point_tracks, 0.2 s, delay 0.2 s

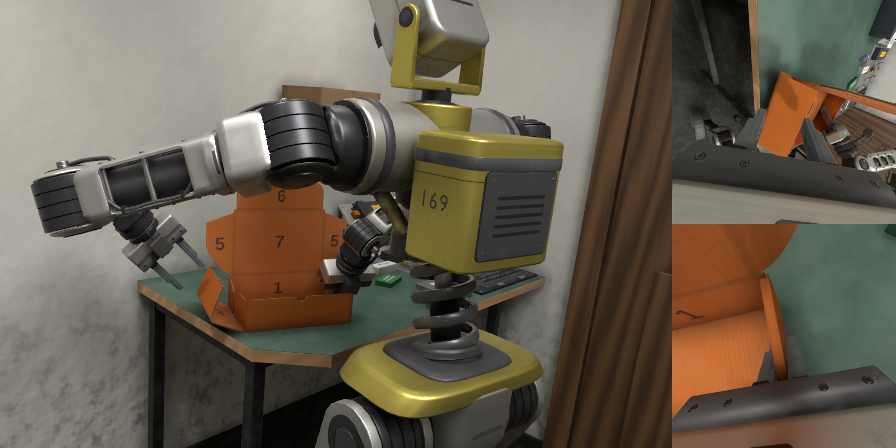R -4 172 1257, -27 70 66, 92 -2 40, 9. L -297 97 1117, 51 67 53, 65 -71 26, 50. Base. Camera 1257, 8 -97 -21
0: (348.9, 265.0, 1.177)
1: (327.4, 300.0, 1.251)
2: (339.3, 299.0, 1.262)
10: (144.8, 231.6, 1.053)
11: (199.2, 258.8, 1.126)
12: (173.7, 284.5, 1.108)
base: (0.000, 0.000, 0.000)

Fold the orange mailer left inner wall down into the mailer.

0: (348.6, 266.2, 1.177)
1: (327.2, 300.5, 1.252)
2: (338.7, 299.5, 1.263)
10: (138.8, 248.9, 1.060)
11: (195.6, 271.3, 1.132)
12: (172.5, 298.9, 1.113)
base: (0.000, 0.000, -0.001)
